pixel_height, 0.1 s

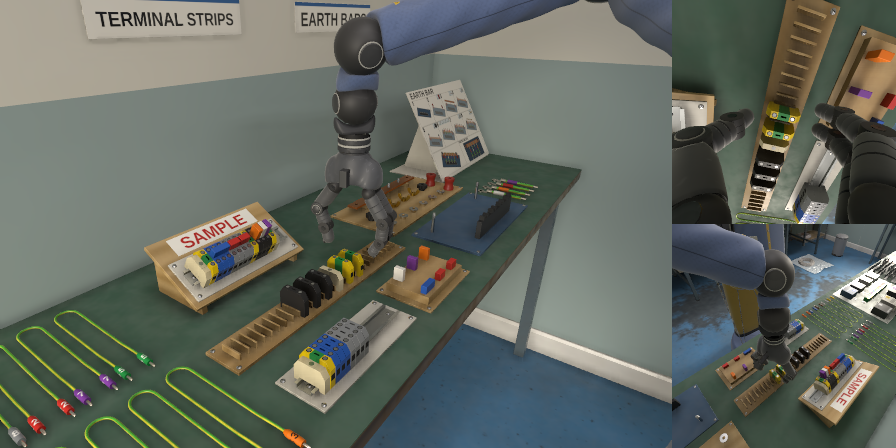R 35 399 811, 0 100 0, 91 0 -42, 80, tips 0 -52 176, 15 50 178, -15 51 179. Camera 473, 0 41 91, 100 -1 0

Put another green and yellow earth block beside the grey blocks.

R351244060500500500488t500509500i500491500m500492499
